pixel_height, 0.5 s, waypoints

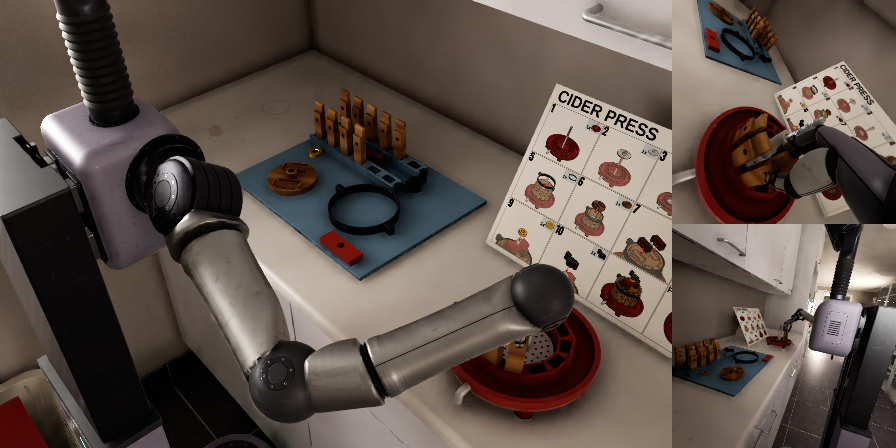R 200 743 668, -3 100 4, 33 -3 94, 10, tips 12 27 104, 19 49 105, 5 49 106, -8 36 47. Base. Camera 868, -4 63 78, 100 7 0

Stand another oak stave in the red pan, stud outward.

R518339112499500497490t500511497i499495498m500493497r500500500 B500500500
